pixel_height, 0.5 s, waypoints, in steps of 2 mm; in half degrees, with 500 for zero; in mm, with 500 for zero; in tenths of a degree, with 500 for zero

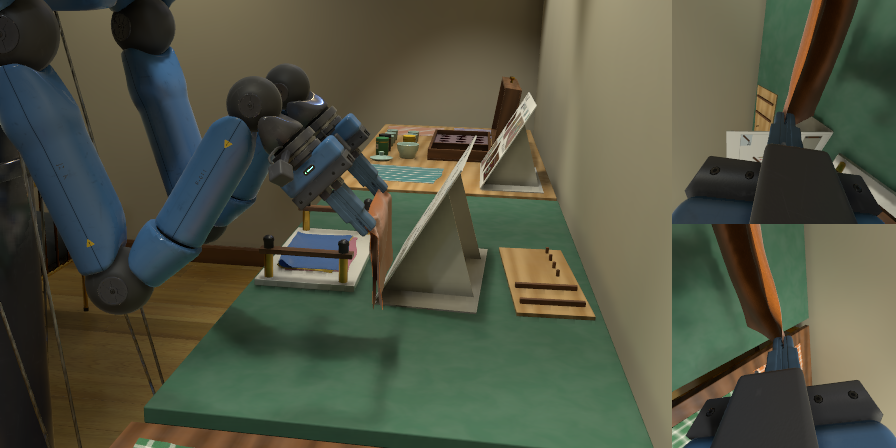R 44 290 1094, 69 72 -9, 72 -69 -9, 2. L 75 289 1327, 69 72 -8, -72 69 9, 2. Base. Camera 1338, 0 26 97, 100 -2 0

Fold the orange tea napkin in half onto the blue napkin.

R363222524500500500499 L377186525500500500499 B491529500
